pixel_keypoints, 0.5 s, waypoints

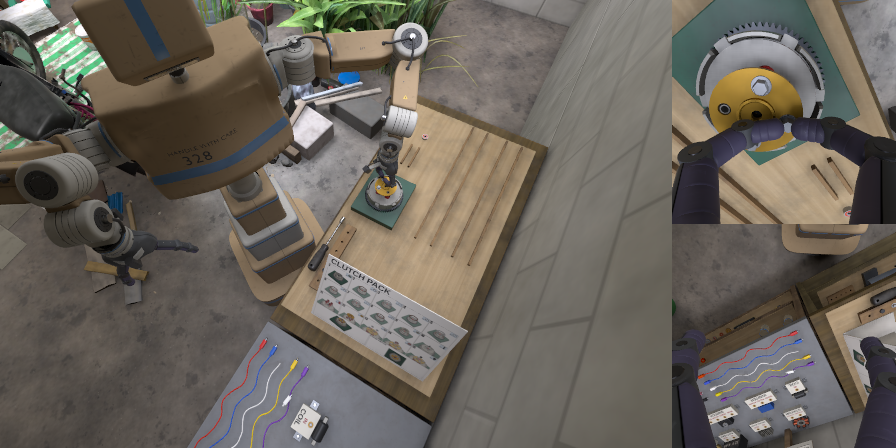R -385 90 724, 4 39 92, 87 -47 16, 126, tips 0 -74 146, 0 74 147. L 168 -154 1148, 4 38 92, -48 -80 35, 4, tips 0 14 130, 0 -7 131. Base. Camera 1961, -4 -39 -92

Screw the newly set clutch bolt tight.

R293532500294583500357535500 L550404500548431498545435502t500495498i500508495 B500500500
